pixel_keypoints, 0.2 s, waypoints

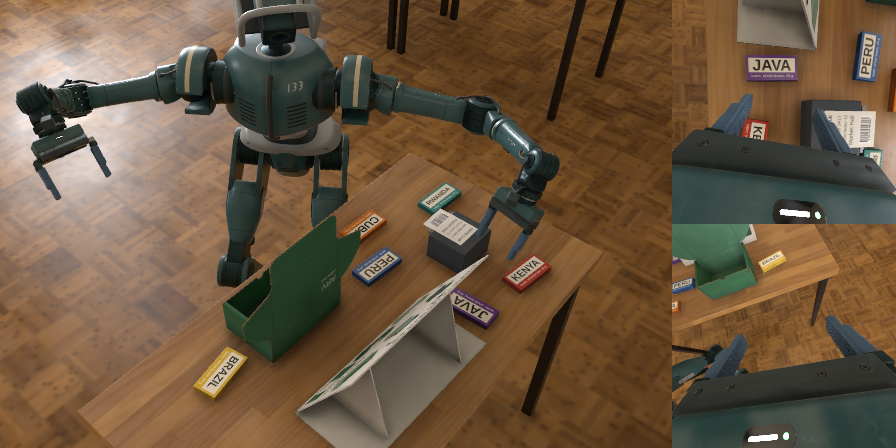R -567 -92 1602, 47 88 8, -75 45 -49, 110. L 371 44 1657, -38 83 41, -62 -55 56, 84. Base. Camera 1331, 0 -72 -70

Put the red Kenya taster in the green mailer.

R220366500 L699469513659516514693553515 B500500500
